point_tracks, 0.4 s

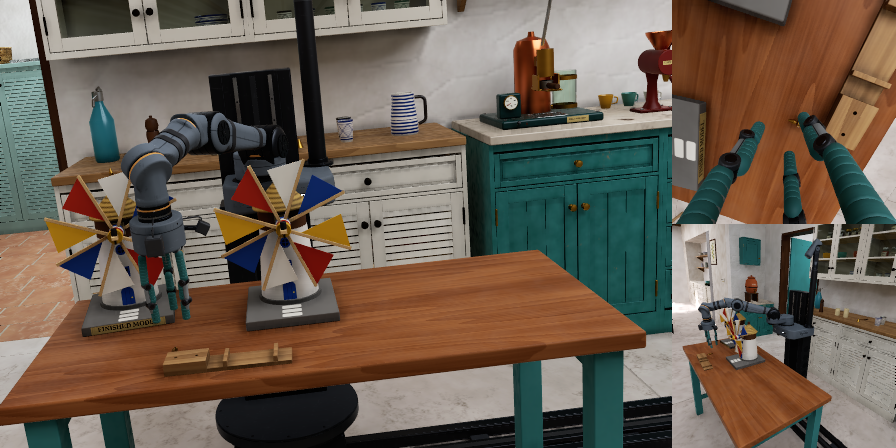R -329 173 1484, 8 94 34, 91 7 -40, 52. Base. Camera 583, -9 -97 -24
0: (161.0, 254.2, 1.443)
1: (155.9, 307.4, 1.498)
2: (185.6, 311.5, 1.469)
base: (0.000, 0.000, 0.000)

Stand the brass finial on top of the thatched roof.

0: (162.5, 273.1, 1.445)
1: (156.7, 326.2, 1.498)
2: (186.4, 330.5, 1.470)
